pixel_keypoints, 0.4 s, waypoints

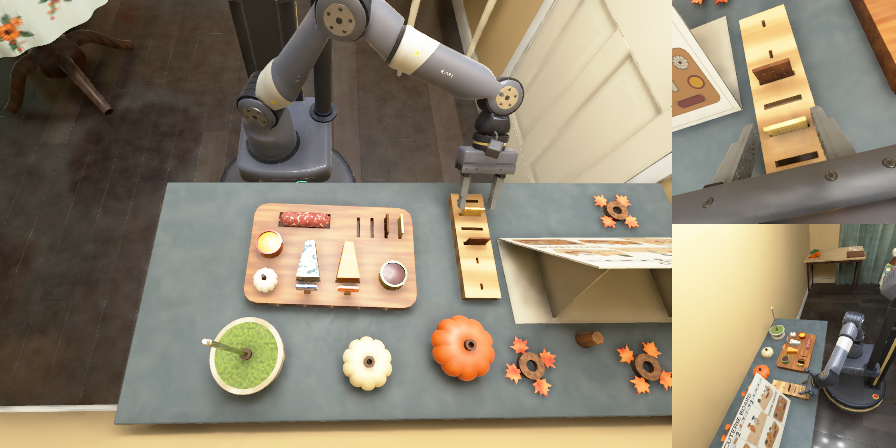R 313 -47 763, -3 91 41, -100 -3 -2, 56. Base. Camera 734, 2 -41 -91

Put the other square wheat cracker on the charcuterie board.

R647398517651477516621475516 B500500500
